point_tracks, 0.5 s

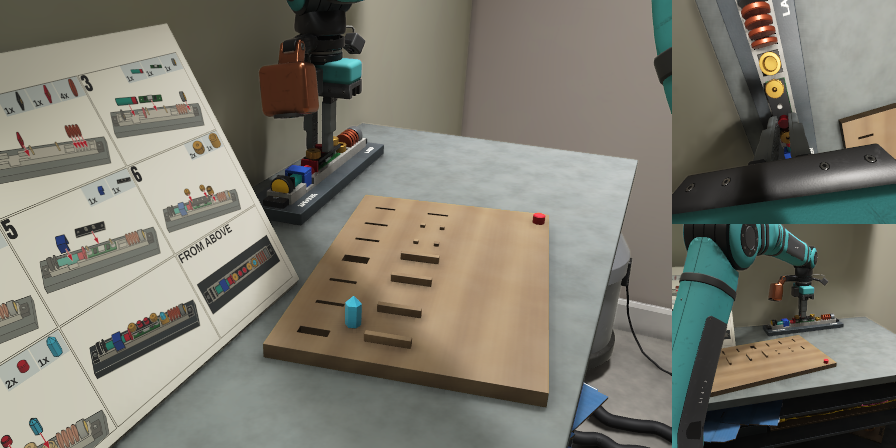R -24 -121 1002, -1 92 40, 92 16 -35, 14. Camera 358, 1 -92 -40
0: (318.8, 58.3, 0.953)
1: (308.4, 139.4, 1.008)
2: (329.4, 142.2, 0.996)

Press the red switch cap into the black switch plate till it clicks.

0: (318.6, 56.1, 0.952)
1: (303.6, 136.9, 1.009)
2: (333.9, 140.8, 0.992)
